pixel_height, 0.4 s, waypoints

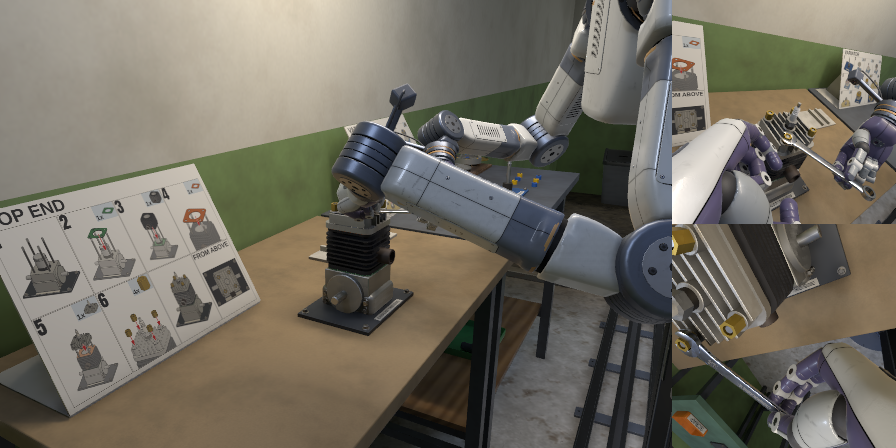R 168 265 936, -10 5 -99, -9 99 6, 0, tips 15 39 124, 24 55 125, 7 54 125, -10 43 56, -22 42 51. L 88 217 822, 59 57 57, 69 0 -72, 17, tips 17 -24 107, 17 -70 108, 6 -44 74, -10 -40 66, -22 -39 60. Base. Camera 469, 0 29 96, 100 0 0

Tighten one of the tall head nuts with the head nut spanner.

R431212204500512500499t501509497i498492497m499497498r500500500l501499501 L393201251500500500499t500500500i500500501m500500499r500500500l500500500 B500500500
